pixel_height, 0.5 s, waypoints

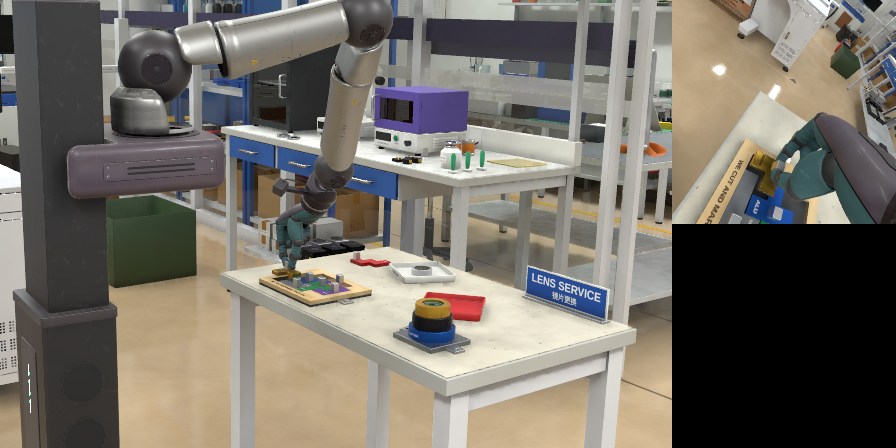R -86 497 1890, -6 100 -3, -56 0 83, 1, tips 15 35 124, 16 57 125, 6 45 63, -10 42 56, -22 41 51. Base. Camera 544, 0 22 98, 100 -2 0

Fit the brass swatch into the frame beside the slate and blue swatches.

R288263042495502496499t501509497i501491497m500500500r500500500l500500500 B500500500
